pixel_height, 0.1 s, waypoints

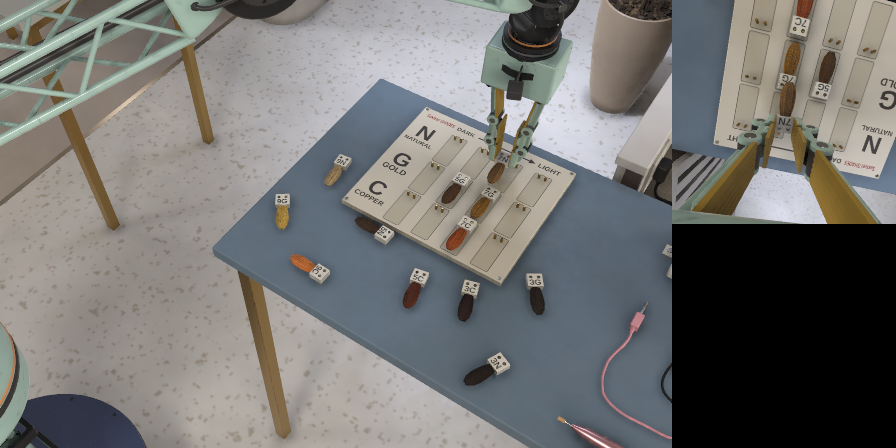R 277 1009 961, -2 100 -1, -86 -1 50, 25. Camera 1082, -3 78 62, 100 3 0

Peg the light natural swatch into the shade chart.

R515146067501510498475
